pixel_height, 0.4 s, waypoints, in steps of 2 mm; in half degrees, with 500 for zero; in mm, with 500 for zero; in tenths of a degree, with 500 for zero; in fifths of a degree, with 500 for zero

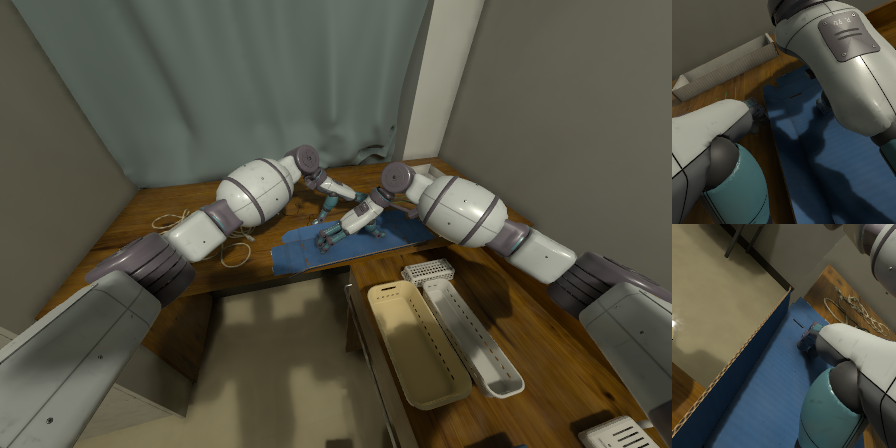R 54 514 511, -6 99 13, -94 -1 -33, 119, tips 23 -45 130, 30 160 131, 8 161 131. L 26 496 606, 5 99 -15, -95 0 -32, 119, tips 21 44 130, 29 -160 130, 6 -160 132. Base. Head -9 40. Camera 611, 0 64 77, 100 0 0

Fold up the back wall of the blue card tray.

R352246040499501499500t498507504i499497502m497492505 L343222054501500500500t512501498i508503502m500501501 B500500500
